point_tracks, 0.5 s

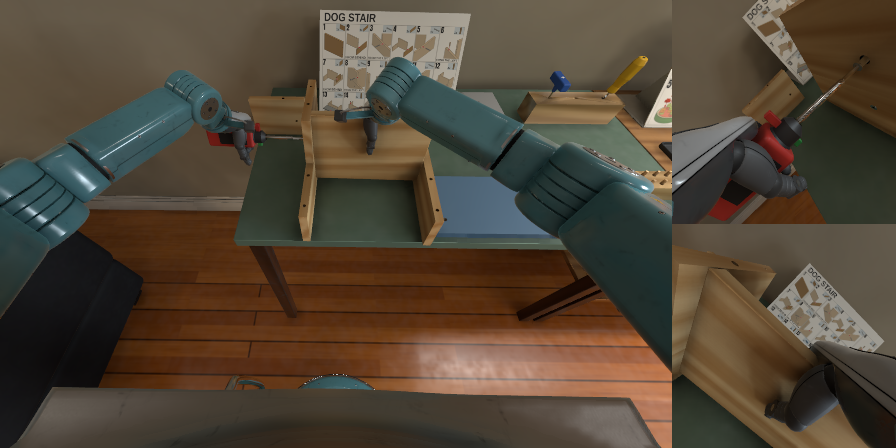R 81 -195 650, -1 54 84, 5 -84 54, 11, tips 15 23 124, 21 49 125, 4 50 125. L -220 -177 684, 0 62 79, -7 79 -61, 0, tips 20 -24 126, 20 -37 102, 5 -34 91. Base. Camera 1366, 0 -56 -83
0: (375.4, 94.3, 0.549)
1: (368.9, 145.9, 0.641)
2: (368.6, 137.1, 0.658)
3: (0.015, 0.023, 0.124)
4: (0.021, 0.049, 0.125)
5: (0.004, 0.050, 0.125)
10: (233.0, 107.1, 0.589)
11: (246.3, 155.0, 0.678)
12: (248.4, 150.0, 0.690)
13: (0.020, -0.024, 0.126)
14: (0.020, -0.037, 0.102)
15: (0.005, -0.034, 0.091)
base: (0.000, 0.000, 0.000)

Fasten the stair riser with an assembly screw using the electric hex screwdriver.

0: (372.1, 95.1, 0.551)
1: (366.4, 145.6, 0.644)
2: (366.3, 140.0, 0.656)
3: (0.021, 0.068, 0.103)
4: (0.017, 0.019, 0.107)
5: (0.005, 0.033, 0.114)
10: (237.0, 106.4, 0.585)
11: (249.4, 153.8, 0.676)
12: (251.6, 148.6, 0.688)
13: (0.025, -0.041, 0.124)
14: (0.019, -0.031, 0.097)
15: (0.004, -0.027, 0.075)
